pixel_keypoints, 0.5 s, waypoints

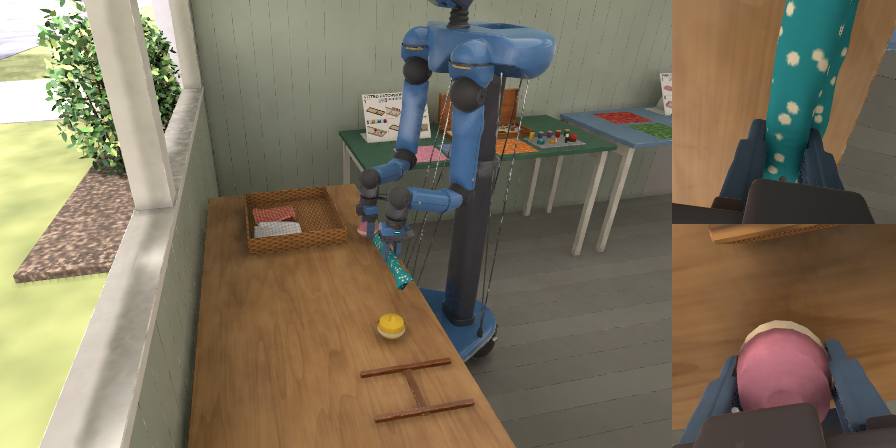R 125 27 1815, 0 88 47, -22 -46 86, 63. L 186 111 1568, -7 88 46, 97 -4 23, 28. Base. Camera 929, -2 -88 -48

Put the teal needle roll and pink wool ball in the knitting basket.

R532448507531495509527482503 L551481504548529502538528502 B500500500
